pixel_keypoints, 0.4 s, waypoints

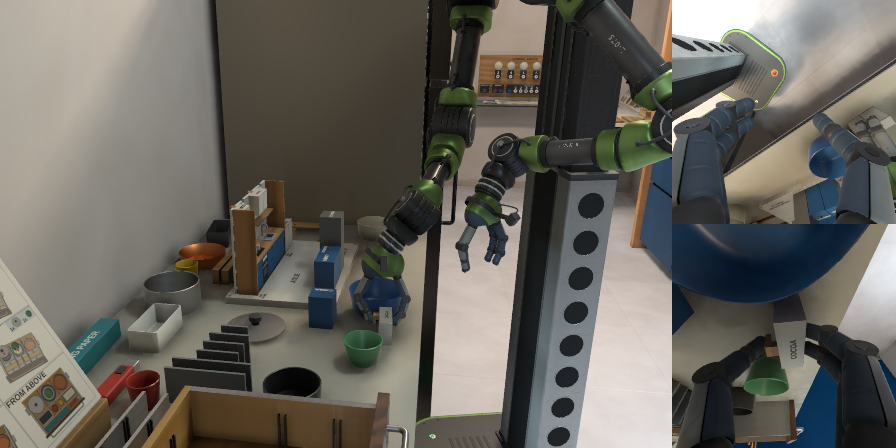R 99 198 1265, -1 100 2, 100 1 -6, 35, tips 0 -26 145, 12 26 146, -12 26 147. L 313 80 1289, 0 95 32, -82 19 -54, 65, tips 0 42 145, 12 -40 146, -12 -41 147. Base. Camera 640, 0 -95 -32

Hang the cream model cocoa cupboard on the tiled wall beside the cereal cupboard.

R546546497536630497555631498t500517494i500486496m500485496 L646475500627561499655547501t500500500i500500500m500500499 B500500500
